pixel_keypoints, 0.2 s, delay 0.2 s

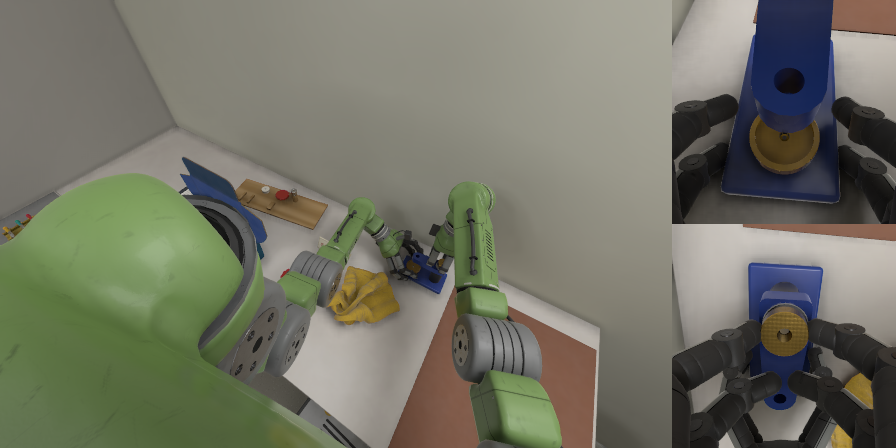R 297 106 778, 0 62 78, -46 70 -55, 25, tips 19 -20 146, 18 21 147, -18 10 142, -18 -10 142. L 250 136 865, 69 68 26, -47 69 -55, 59, tips 18 38 147, 18 -37 146, -18 -44 147, -18 43 147. Base. Head 39 51. Camera 1651, 0 -62 -78

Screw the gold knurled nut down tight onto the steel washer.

R617512508608547494599549521t500510496i500484494m500498499r500502500 L552525500571577497579545503t500500500i500500500m500543488r500458488 B500500500
